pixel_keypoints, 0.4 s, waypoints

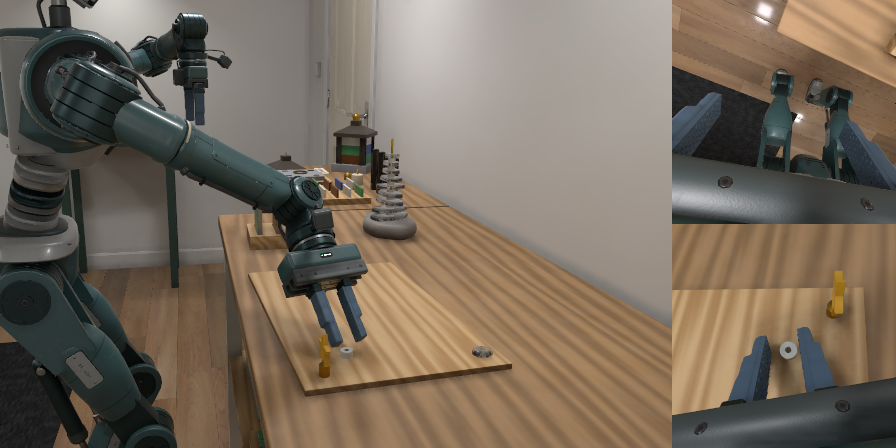R 14 145 827, 34 85 -41, -86 11 -50, 26. L -339 -255 1503, -2 97 25, 40 24 -89, 110. Base. Camera 387, 2 -97 -25

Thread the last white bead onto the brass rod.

R480563503 L357264500 B500500500
